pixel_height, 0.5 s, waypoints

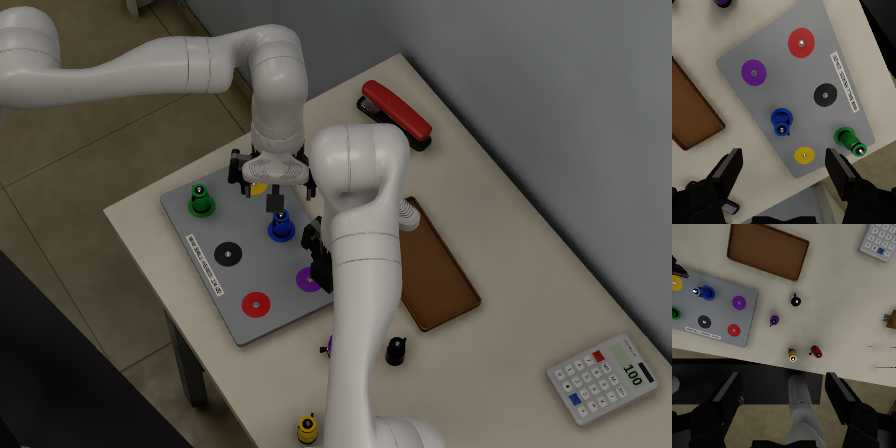R 53 1291 635, 0 100 0, 71 0 -70, 85. L -45 1454 879, -1 100 0, -100 -1 3, 85. Camera 1594, 3 87 49, 100 -3 0

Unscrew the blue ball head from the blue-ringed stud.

R347287302 L279201104500487499500
